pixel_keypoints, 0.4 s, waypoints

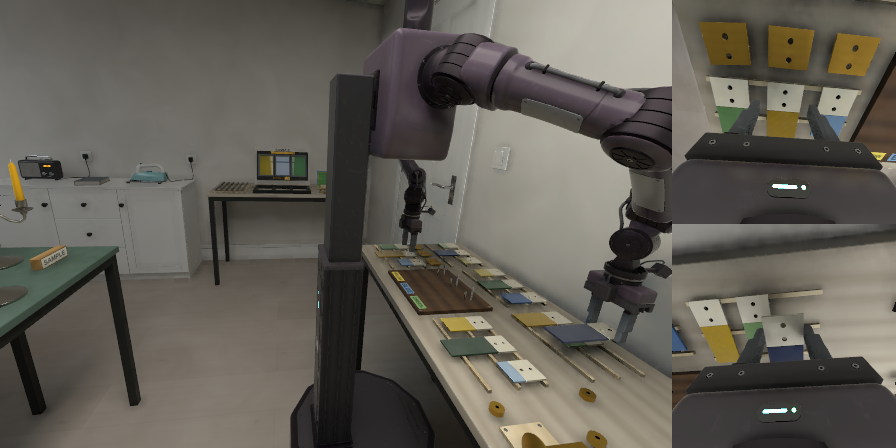R 619 238 698, -4 96 28, 16 29 -95, 55. L 299 89 1258, -4 96 29, 16 29 -94, 69. Base. Camera 478, 4 -96 -28

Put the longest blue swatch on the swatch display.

R707549654688603635707621661 L574489500
